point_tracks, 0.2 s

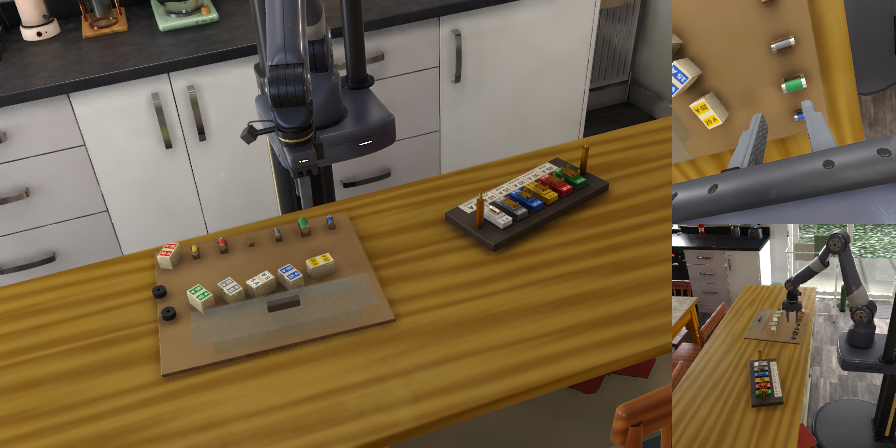R -60 -54 1318, 9 81 58, -25 -55 80, 39. Base. Camera 823, -9 -81 -58
0: (295.4, 138.6, 1.248)
1: (306.6, 202.5, 1.294)
2: (300.1, 186.5, 1.342)
base: (0.000, 0.000, 0.000)

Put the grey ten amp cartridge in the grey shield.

0: (272.6, 148.2, 1.260)
1: (284.1, 211.2, 1.306)
2: (278.8, 194.9, 1.354)
